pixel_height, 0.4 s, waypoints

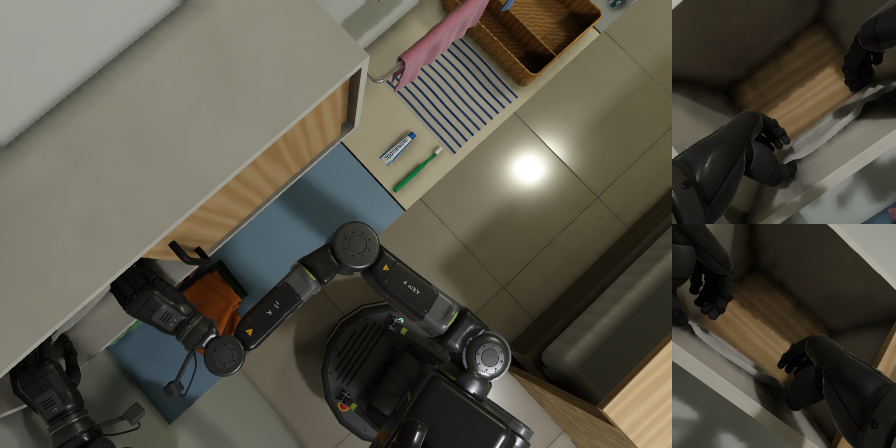R -369 801 -4, -63 54 56, -45 -84 30, 28, tips 15 25 124, 21 68 126, 4 68 125, -13 69 122, -28 70 109. L -492 803 -111, -38 70 61, 36 72 -59, 28, tips 15 -26 124, 21 -68 125, 4 -68 125, -13 -69 121, -28 -71 109. Base. Camera 1179, 0 99 12, 100 0 0

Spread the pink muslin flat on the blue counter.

R131279378500500500501t500499500i500500500m500500500r500500500l500500500 L058340375499499499501t500500500i500500500m500500500r500500500l500500500 B500500500
